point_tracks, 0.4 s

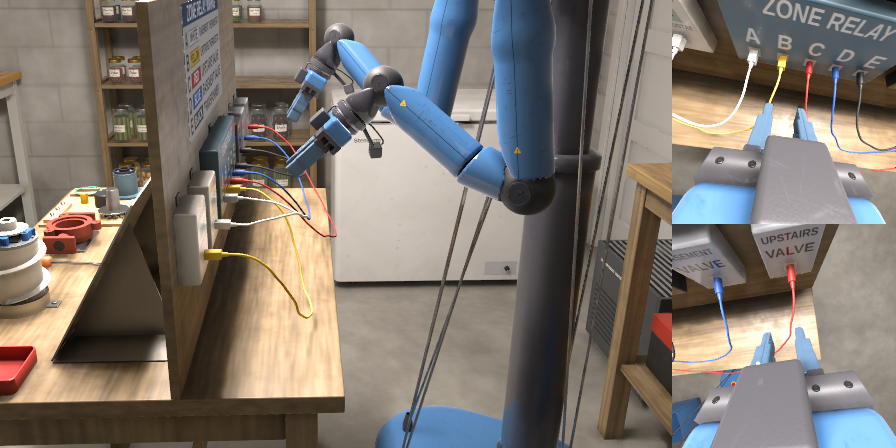R -109 -283 1816, -53 80 27, -8 -37 93, 32. L -77 -111 1344, -74 64 20, -4 -35 94, 32. Base. Camera 601, 1 -94 -35
0: (316.9, 73.3, 1.783)
1: (292.9, 115.6, 1.792)
2: (292.5, 111.2, 1.840)
10: (341.0, 122.9, 1.320)
11: (294.6, 161.5, 1.369)
12: (294.3, 168.8, 1.320)
base: (0.000, 0.000, 0.000)

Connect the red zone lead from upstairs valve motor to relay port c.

0: (329.8, 75.5, 1.762)
1: (305.5, 120.0, 1.752)
2: (305.4, 112.6, 1.838)
10: (360.2, 136.3, 1.319)
11: (304.3, 159.9, 1.378)
12: (304.4, 173.3, 1.292)
